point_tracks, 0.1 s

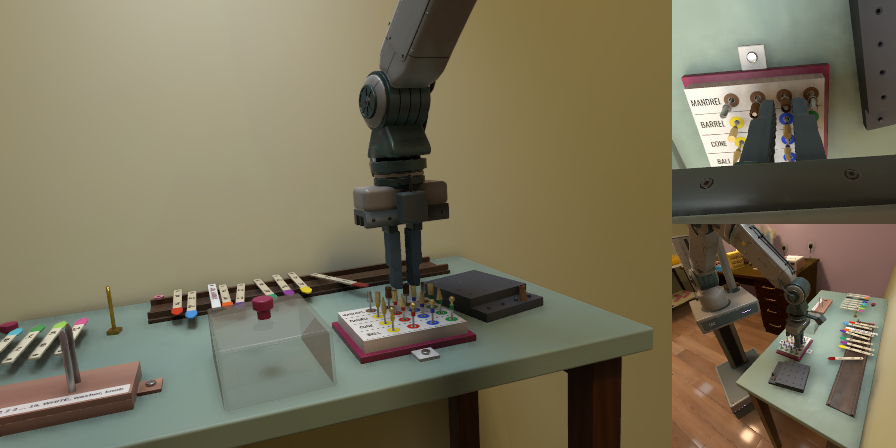R 89 69 625, 8 99 15, 96 -12 26, 13. Camera 232, -8 -98 -16
0: (398.4, 183.8, 0.607)
1: (392.0, 278.1, 0.621)
2: (415.4, 274.4, 0.629)

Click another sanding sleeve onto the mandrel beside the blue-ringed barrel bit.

0: (398.5, 186.9, 0.607)
1: (392.0, 281.0, 0.621)
2: (415.4, 277.3, 0.630)
